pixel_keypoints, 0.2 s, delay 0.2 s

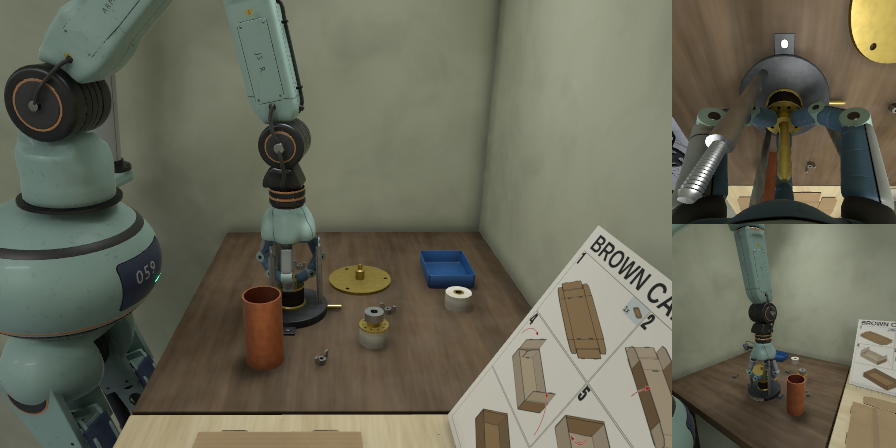R -79 106 929, 0 94 35, 86 17 -47, 18, tips 0 -17 132, 15 8 132, -14 8 132. Camera 1274, 0 -94 -35

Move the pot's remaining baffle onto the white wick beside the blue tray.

R451440475445537475461543478t500502499i497499499m502499499
